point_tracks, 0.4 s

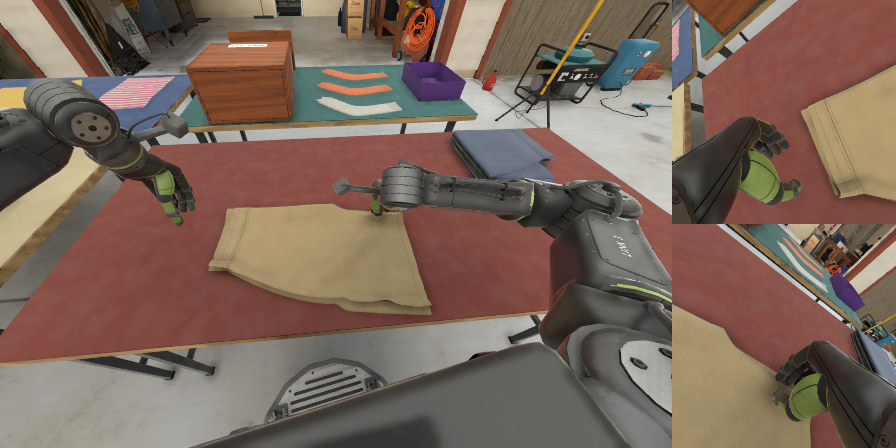R 106 -27 590, 0 60 80, 12 -80 59, 14, tips 15 35 123, 21 62 127, 3 65 126, -14 68 124, -30 68 111. L -325 -26 476, 9 85 51, 23 48 -84, 46, tips 15 -16 125, 21 -77 125, 4 -77 125, -12 -77 122, -28 -79 109. Base. Head -14 50. Camera 1244, 0 -64 -77
0: (382.8, 178.2, 0.494)
1: (375.1, 217.7, 0.580)
2: (375.2, 207.8, 0.600)
3: (0.015, 0.035, 0.123)
4: (0.021, 0.062, 0.127)
5: (0.003, 0.065, 0.126)
6: (-0.014, 0.068, 0.124)
7: (-0.030, 0.068, 0.111)
10: (153.9, 153.4, 0.414)
11: (176.6, 217.8, 0.448)
12: (187.2, 204.2, 0.504)
13: (0.015, -0.016, 0.125)
14: (0.021, -0.077, 0.125)
15: (0.004, -0.077, 0.125)
16: (-0.012, -0.077, 0.122)
17: (-0.028, -0.079, 0.109)
base: (0.000, 0.000, 0.000)
head: (-0.244, 0.873)

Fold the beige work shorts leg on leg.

0: (383.0, 176.5, 0.497)
1: (375.2, 221.9, 0.572)
2: (375.5, 201.0, 0.615)
3: (0.015, 0.012, 0.124)
4: (0.021, 0.081, 0.125)
5: (0.004, 0.080, 0.125)
6: (-0.013, 0.081, 0.122)
7: (-0.028, 0.083, 0.109)
10: (153.9, 153.4, 0.414)
11: (176.7, 217.7, 0.449)
12: (187.2, 204.2, 0.504)
13: (0.015, -0.016, 0.124)
15: (0.004, -0.076, 0.125)
17: (-0.027, -0.079, 0.110)
